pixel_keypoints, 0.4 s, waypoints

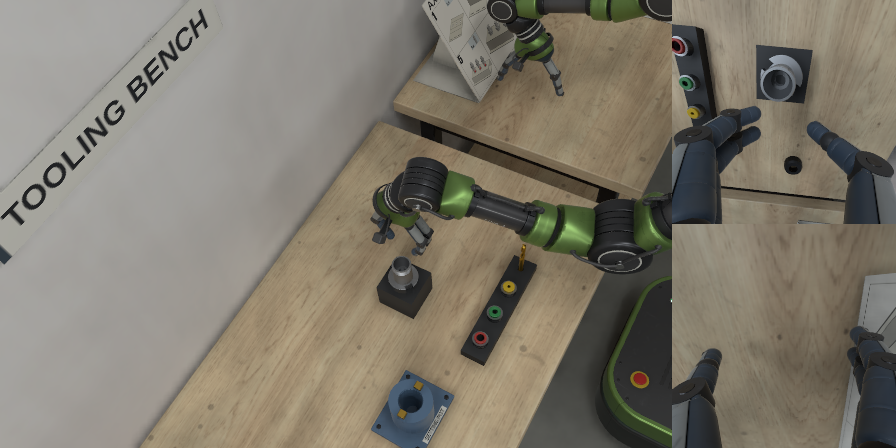R 474 -348 1717, 15 54 83, -83 -38 40, 126, tips 0 -75 146, 12 74 147, -12 74 147. L 136 31 1406, 21 55 81, -82 -36 45, 47, tips 0 32 145, 12 -31 147, -12 -31 147. Base. Camera 1373, -15 -54 -83

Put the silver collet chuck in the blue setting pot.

R696231500 L554495486548539485577551490t500500500i500500500m500500500 B500500500
